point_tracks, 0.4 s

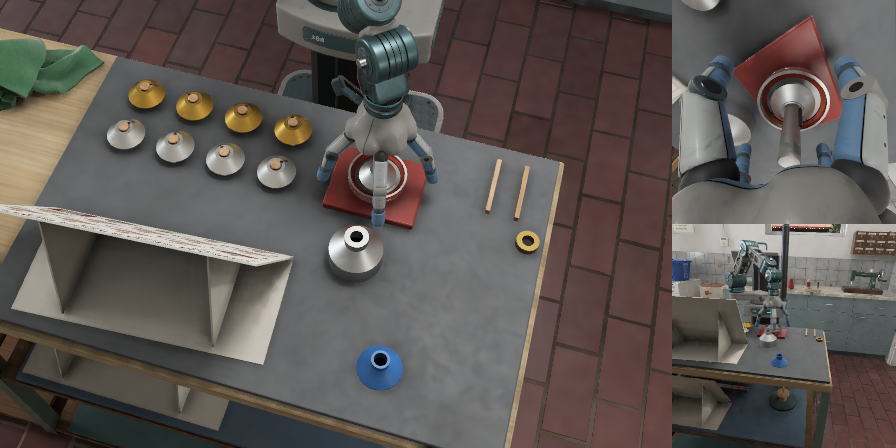R 70 -84 1382, -1 60 80, 100 2 0, 160, tips 0 -90 158, 91 0 158, 0 91 158, -91 0 158. Base. Camera 1238, 0 -50 -87
0: (380.6, 122.8, 1.286)
1: (322.8, 171.8, 1.383)
2: (430.8, 174.1, 1.382)
3: (0.000, -0.090, 0.158)
4: (0.091, 0.000, 0.158)
5: (0.000, 0.091, 0.158)
6: (-0.091, 0.000, 0.158)
base: (0.000, 0.000, 0.000)

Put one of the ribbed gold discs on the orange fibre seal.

0: (380.2, 90.2, 1.222)
1: (330.4, 142.6, 1.320)
2: (421.9, 147.0, 1.317)
3: (0.000, -0.070, 0.158)
4: (0.071, 0.000, 0.158)
5: (0.000, 0.072, 0.158)
6: (-0.071, 0.000, 0.158)
